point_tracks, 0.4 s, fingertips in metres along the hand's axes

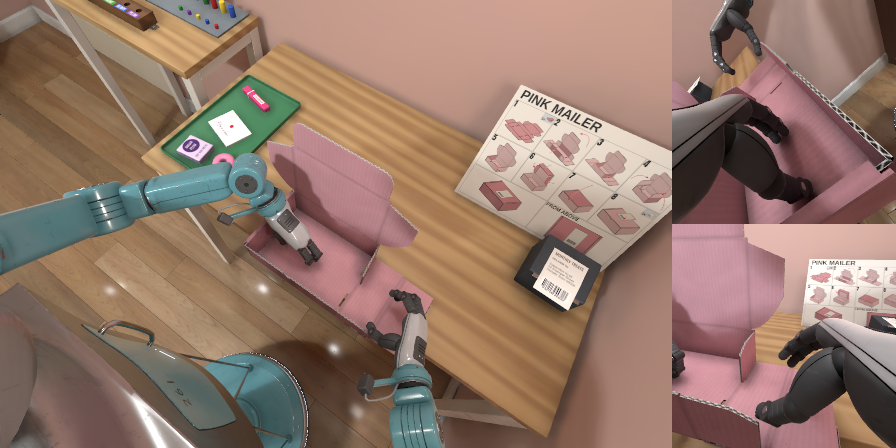R 96 175 684, -41 -21 89, 65 -75 13, 62, tips 15 8 124, 21 86 125, 4 86 125. L -93 61 793, -1 45 89, -81 -52 25, 63, tips 15 -8 124, 21 -85 125, 4 -85 125. Base. Camera 1553, 2 -45 -89
0: (421.5, 341.4, 0.578)
1: (370.2, 326.7, 0.679)
2: (396.1, 294.5, 0.689)
3 thumb: (0.015, 0.008, 0.124)
4 index: (0.021, 0.086, 0.125)
5 middle: (0.004, 0.086, 0.125)
10: (289.6, 226.5, 0.685)
11: (281.2, 239.7, 0.803)
12: (309.2, 259.1, 0.782)
13 thumb: (0.015, -0.008, 0.124)
14 index: (0.021, -0.085, 0.125)
15 middle: (0.004, -0.085, 0.125)
base: (0.000, 0.000, 0.000)

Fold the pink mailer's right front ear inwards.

0: (407.1, 400.6, 0.549)
1: (355.6, 376.3, 0.650)
2: (382.9, 341.7, 0.661)
4 index: (0.021, 0.085, 0.126)
10: (288.8, 227.5, 0.690)
11: (281.1, 241.0, 0.808)
12: (308.4, 259.9, 0.787)
13 thumb: (0.015, -0.009, 0.124)
14 index: (0.021, -0.085, 0.126)
